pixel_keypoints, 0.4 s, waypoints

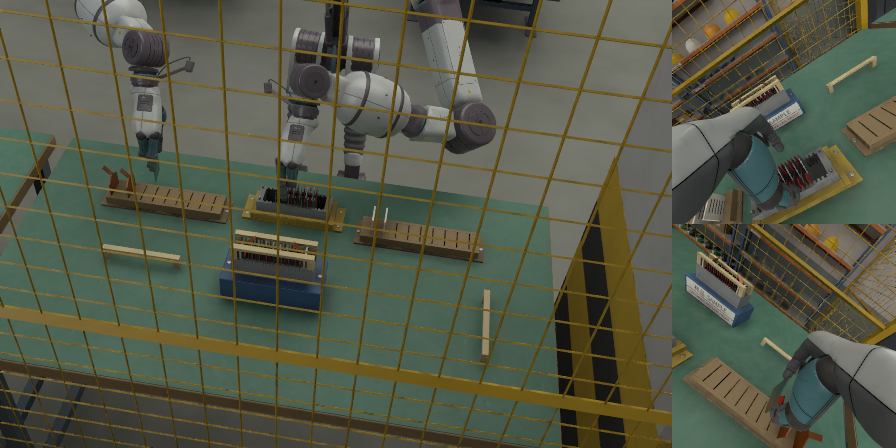R -434 -164 1895, -7 70 71, -3 71 -71, 29, tips 22 24 153, 22 91 155, 9 56 80. L -118 -102 1926, -9 69 72, 14 -70 70, 42, tips 21 -15 153, 22 -100 155, 9 -54 88. Base. Camera 1420, 6 -70 -71

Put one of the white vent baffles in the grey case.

R336339499338392495344405503t500506499i501494499m500500500 L472386496472429497467457495t500501500i500500500m500499504 B500500500
